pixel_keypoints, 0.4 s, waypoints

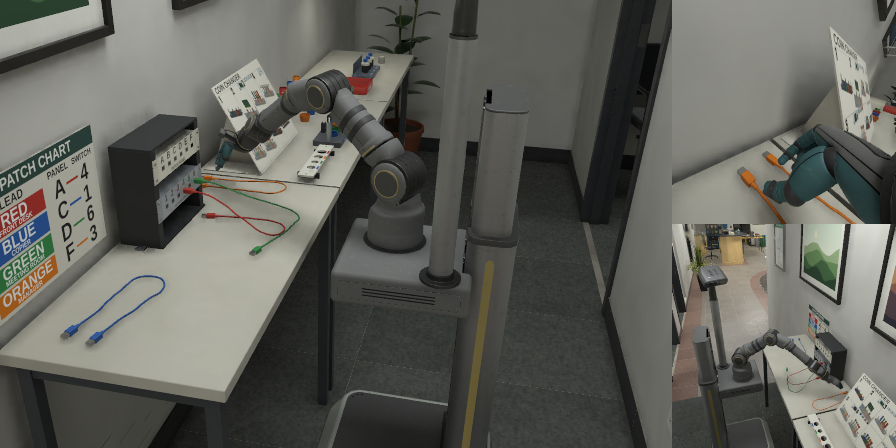R -344 -174 1979, -57 75 33, -18 -51 84, 15, tips 12 20 104, 13 59 105, 5 37 62. Base. Camera 797, 2 -90 -44

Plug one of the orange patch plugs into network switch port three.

R404378505379422510382418507t500500500i500500500m500499499 B500500500
